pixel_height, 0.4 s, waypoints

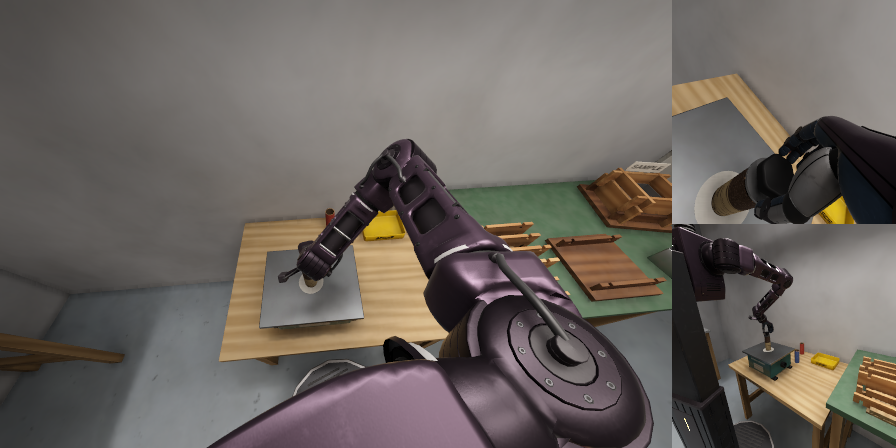R -88 622 316, 0 100 0, -28 0 96, 50, tips 14 8 105, 18 71 106, 4 70 105, -10 67 102, -23 70 92. Base. Head -25 53. Camera 932, 0 80 60, 100 0 0

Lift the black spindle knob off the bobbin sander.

R306262310500591499501t499499500i500499500m500500500r500504500l500503499 B500500500
